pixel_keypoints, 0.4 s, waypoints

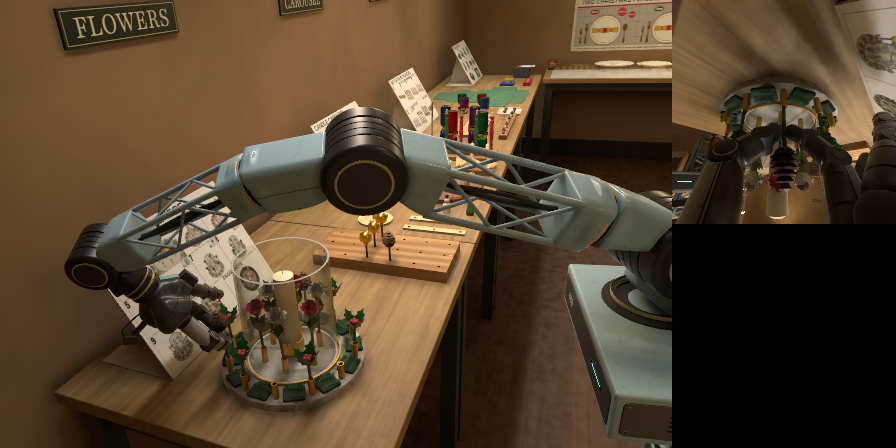R -219 215 998, 60 59 55, -39 -38 84, 1, tips 0 -14 176, 30 116 164, 0 11 178, -30 117 164. Camera 692, -7 -91 -41

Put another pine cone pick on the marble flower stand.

R340636510388686512386679507t500502499m500497499r500503497
